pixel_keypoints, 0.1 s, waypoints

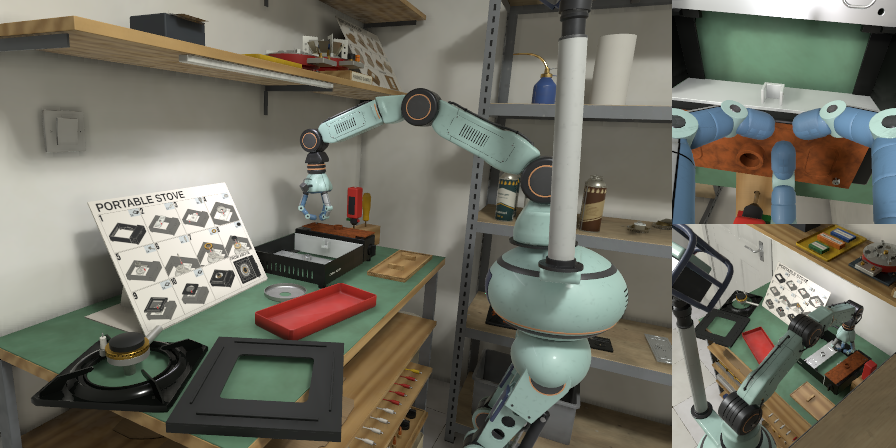R -53 -14 1462, 5 98 18, -59 -12 80, 16, tips 0 -16 132, 14 8 132, -14 8 132. Base. Camera 443, 4 -98 -22

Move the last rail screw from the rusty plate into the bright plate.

R480432552484485559477483549t500500500i500500499m500500500 B500499500
